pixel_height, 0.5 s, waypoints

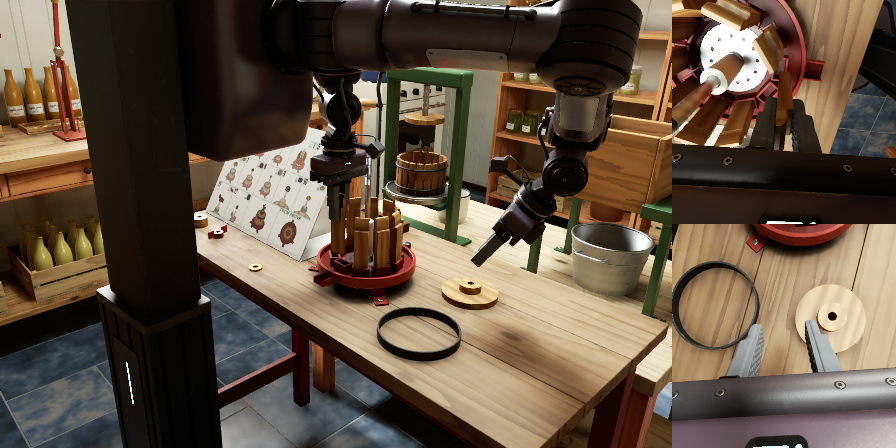R 268 434 929, -49 83 26, 48 0 88, 39. L 7 401 1047, -1 100 -1, -71 -1 -70, 13. Base. Camera 564, 0 38 93, 100 -1 0

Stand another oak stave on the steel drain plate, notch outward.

R481253131 L342219149501504500487 B500500500
